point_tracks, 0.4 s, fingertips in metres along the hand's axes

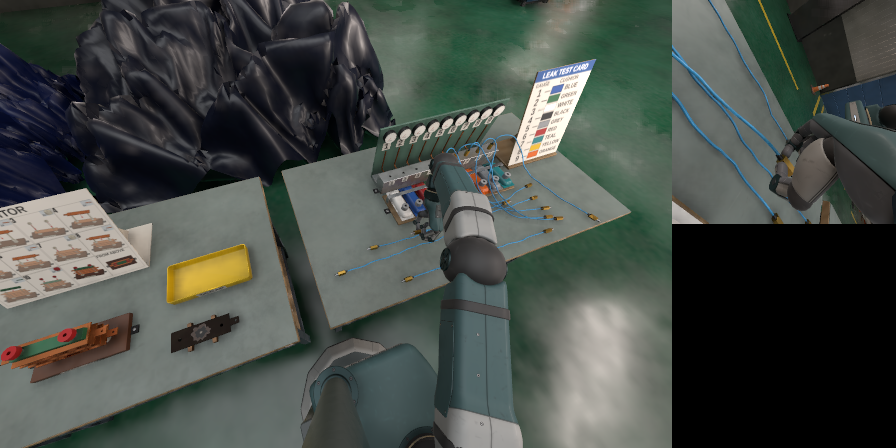R 281 31 774, -39 50 77, 31 86 -40, 2, tips 17 35 106, 19 59 108, 6 45 62. Base. Head 70 60. Camera 1565, 0 -50 -87
0: (442.8, 213.6, 0.682)
1: (414.8, 229.2, 0.779)
2: (417.7, 234.9, 0.770)
3 thumb: (0.017, 0.035, 0.106)
4 index: (0.019, 0.059, 0.108)
5 middle: (0.006, 0.045, 0.062)
base: (0.000, 0.000, 0.000)
head: (1.226, 1.046)

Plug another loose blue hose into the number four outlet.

0: (444.8, 211.1, 0.669)
1: (416.2, 227.7, 0.766)
2: (418.9, 232.8, 0.758)
3 thumb: (0.019, 0.045, 0.101)
4 index: (0.020, 0.051, 0.102)
